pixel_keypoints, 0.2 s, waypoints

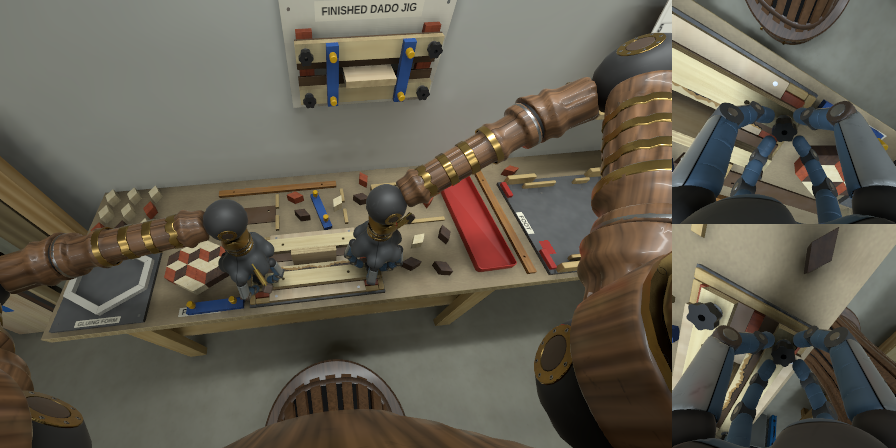R 101 117 800, 0 56 83, -16 82 -55, 44, tips 0 -32 179, 32 0 179, 1 31 179, -31 0 179. L -217 148 781, -1 55 83, -14 83 -55, 44, tips 0 32 178, 32 0 179, 0 -32 179, -32 0 179. Base. Camera 786, 0 -55 -83

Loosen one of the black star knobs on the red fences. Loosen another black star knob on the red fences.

R539529499540545500528575501t500500500i500500500m500500500r499500500 L411549500414594500430562500t500500500i500500500m500500500r500500500 B500500500
